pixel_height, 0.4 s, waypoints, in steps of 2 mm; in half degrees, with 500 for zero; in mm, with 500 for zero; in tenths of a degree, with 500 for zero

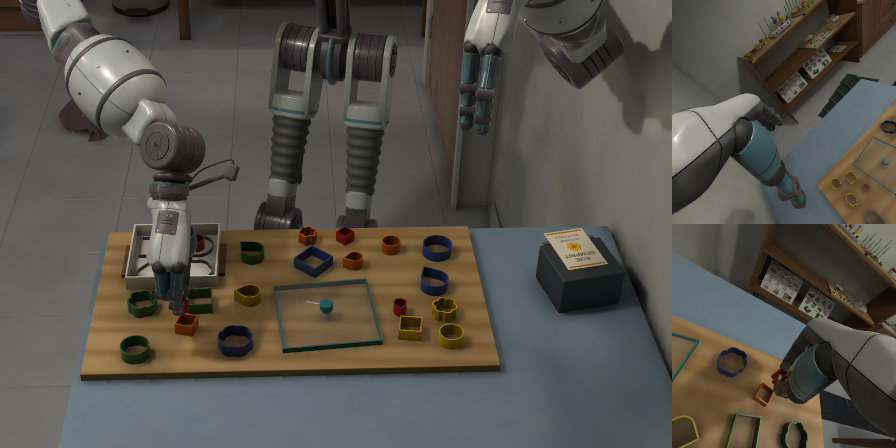R -252 1194 1452, 0 100 0, -13 0 -99, 10, tips 21 36 154, 24 77 155, 9 56 81. L 219 798 1439, 0 100 0, 27 0 96, 119, tips 21 13 152, 30 -130 154, 6 -130 154. Base. Camera 2077, 1 58 81, 100 -1 0

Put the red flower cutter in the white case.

R189242441501487499490t500506499i501493498m500500500 L480095640500500500500 B500500500
